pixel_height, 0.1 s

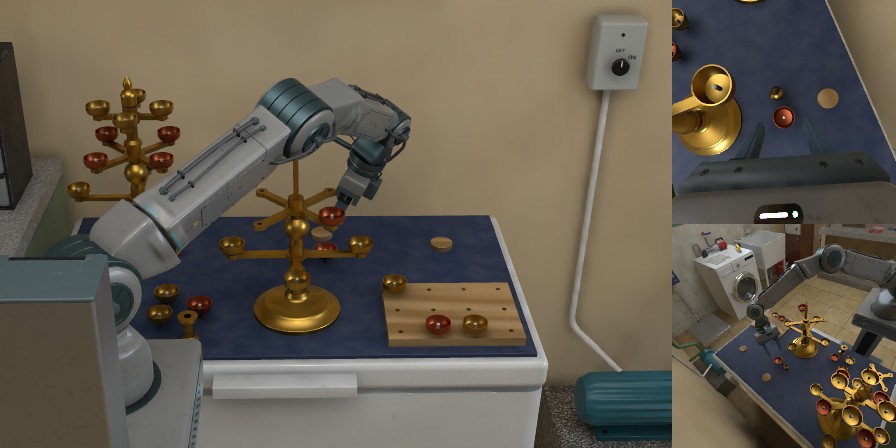R 9 907 1648, -40 91 9, 25 1 97, 55. Base. Camera 1019, 1 49 87, 100 -1 0

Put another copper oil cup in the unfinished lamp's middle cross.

R333226092500500500500 B500500500
